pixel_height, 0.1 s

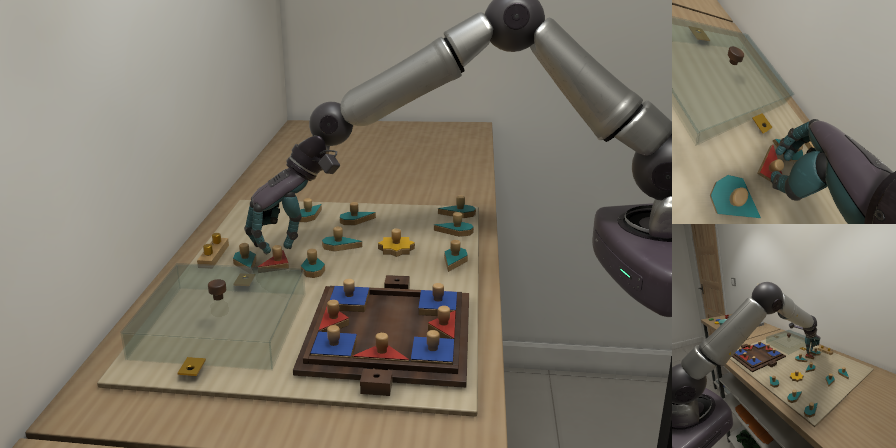R -130 569 1230, 0 100 0, -97 0 -24, 24, tips 15 27 124, 24 66 125, 6 66 125, -10 40 66, -22 39 59. Base. Camera 626, -2 40 92, 100 4 0

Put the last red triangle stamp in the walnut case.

R276247048500500500493t500503500i500496500m500495500l500500500 B500500500
